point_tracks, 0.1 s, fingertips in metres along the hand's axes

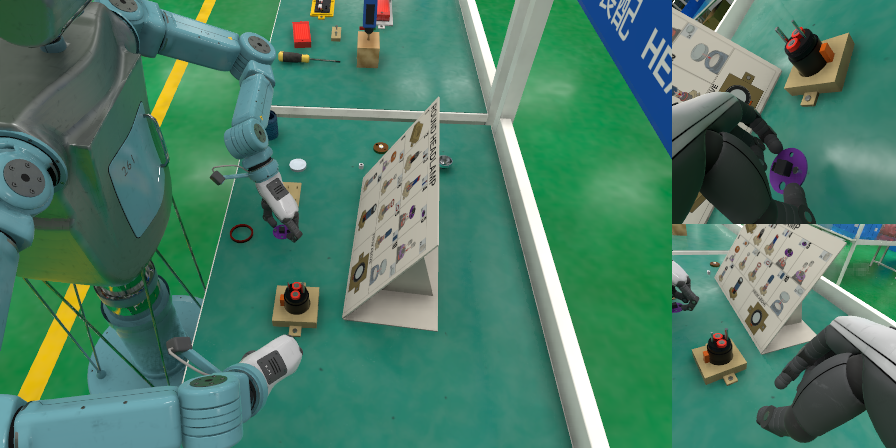R -107 206 781, -27 28 92, 85 -39 36, 12, tips 16 28 124, 15 66 125, 6 43 74. L -117 20 1127, -1 66 75, -73 -51 44, 22, tips 17 -21 107, 17 -72 108, 6 -44 65. Base. Camera 904, 1 -67 -75
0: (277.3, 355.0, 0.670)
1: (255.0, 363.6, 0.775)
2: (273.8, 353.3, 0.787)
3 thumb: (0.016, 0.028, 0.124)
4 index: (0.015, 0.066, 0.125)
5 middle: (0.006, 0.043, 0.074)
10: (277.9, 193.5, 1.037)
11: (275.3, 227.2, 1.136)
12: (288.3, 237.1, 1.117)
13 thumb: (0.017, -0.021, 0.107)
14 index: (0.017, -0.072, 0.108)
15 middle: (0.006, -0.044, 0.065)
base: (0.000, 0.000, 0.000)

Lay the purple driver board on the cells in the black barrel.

0: (277.3, 355.0, 0.670)
1: (255.2, 363.5, 0.775)
2: (273.7, 353.4, 0.787)
5 middle: (0.007, 0.044, 0.074)
10: (273.4, 194.6, 1.026)
11: (274.2, 230.2, 1.122)
12: (281.1, 237.6, 1.108)
13 thumb: (0.017, -0.024, 0.105)
14 index: (0.018, -0.067, 0.107)
